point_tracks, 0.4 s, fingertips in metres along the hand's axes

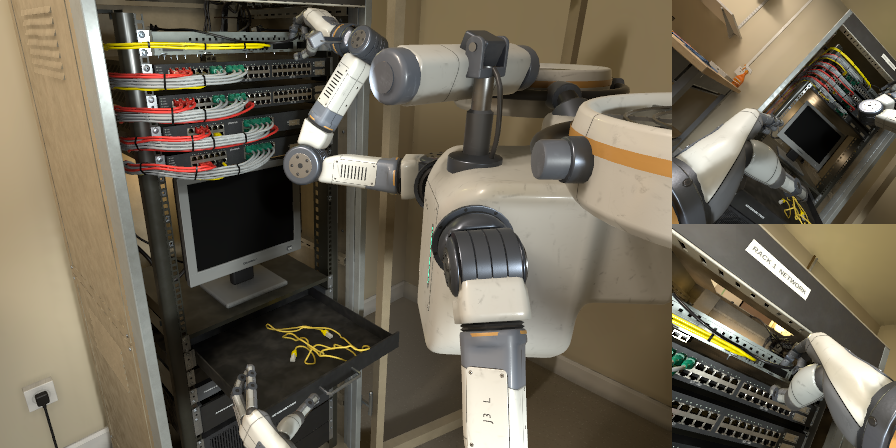R -90 -398 1046, -58 20 79, -25 -97 6, 19, tips 15 23 124, 16 70 125, 6 43 74, -10 40 66, -21 39 60. L -92 273 790, 17 -46 87, 92 39 2, 96, tips 15 12 123, 21 -106 124, 4 -106 125, -13 -107 122, -28 -104 102. Camera 765, 0 -93 -38
0: (325.1, 14.1, 0.951)
1: (296.8, 52.1, 1.045)
2: (292.5, 35.7, 1.047)
3 thumb: (0.015, 0.023, 0.124)
4 index: (0.016, 0.070, 0.125)
5 middle: (0.006, 0.043, 0.074)
6 ring: (-0.010, 0.040, 0.066)
7 little: (-0.021, 0.039, 0.060)
10: (257.1, 448.0, 0.685)
11: (311.7, 398.7, 0.791)
12: (247.9, 372.2, 0.788)
13 thumb: (0.015, 0.012, 0.123)
14 index: (0.021, -0.106, 0.124)
15 middle: (0.004, -0.106, 0.125)
16 ring: (-0.013, -0.107, 0.122)
17 little: (-0.028, -0.104, 0.102)

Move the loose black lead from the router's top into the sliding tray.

0: (325.6, 15.2, 0.951)
1: (297.1, 50.8, 1.046)
2: (293.7, 36.7, 1.048)
3 thumb: (0.015, 0.027, 0.124)
4 index: (0.016, 0.066, 0.125)
6 ring: (-0.010, 0.040, 0.065)
10: (257.1, 448.0, 0.685)
11: (311.7, 398.6, 0.791)
12: (247.9, 372.2, 0.789)
